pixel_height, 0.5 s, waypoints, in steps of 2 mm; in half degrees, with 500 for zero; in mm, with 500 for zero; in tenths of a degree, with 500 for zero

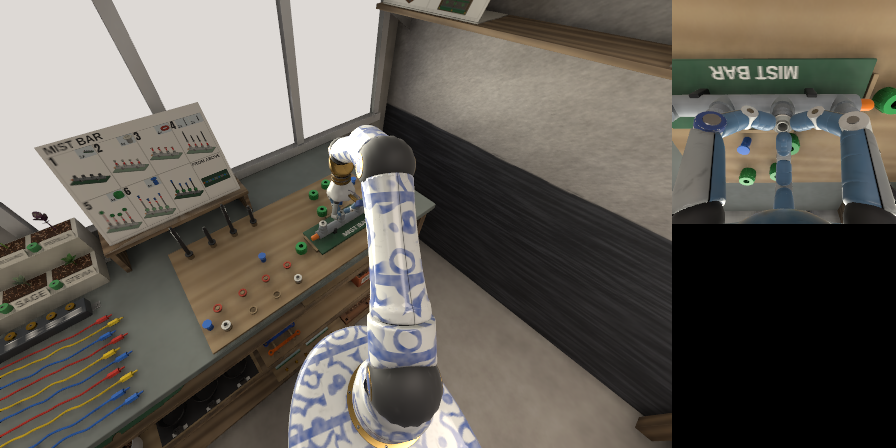R 16 672 640, 0 100 0, -99 0 -14, 17, tips 0 -19 132, 14 8 132, -12 7 132. Base. Camera 1515, 0 75 66, 100 0 0

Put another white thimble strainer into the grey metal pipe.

R339210427500500500503t500499500i501500500m498501500
